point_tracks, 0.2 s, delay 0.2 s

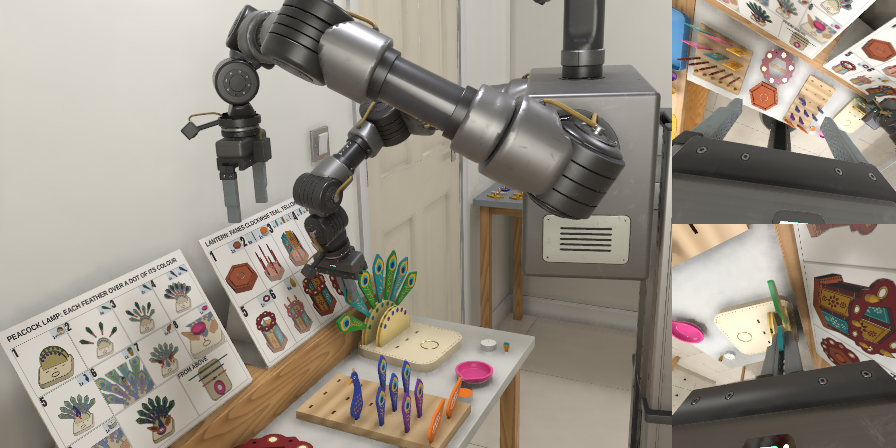R 35 163 1701, 27 80 54, -81 -12 58, 4. L -148 -32 1246, 6 95 29, 27 -30 92, 110. Base. Camera 1571, -6 -95 -29
0: (336.2, 253.2, 1.636)
1: (354.3, 294.7, 1.694)
2: (345.8, 292.9, 1.708)
10: (240.1, 134.0, 1.211)
11: (261.2, 194.1, 1.306)
12: (232.2, 215.4, 1.187)
base: (0.000, 0.000, 0.000)

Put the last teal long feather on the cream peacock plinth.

0: (338.6, 256.1, 1.645)
1: (355.8, 297.1, 1.703)
2: (348.7, 295.5, 1.715)
10: (240.4, 133.9, 1.211)
11: (261.4, 194.0, 1.306)
12: (232.4, 215.3, 1.187)
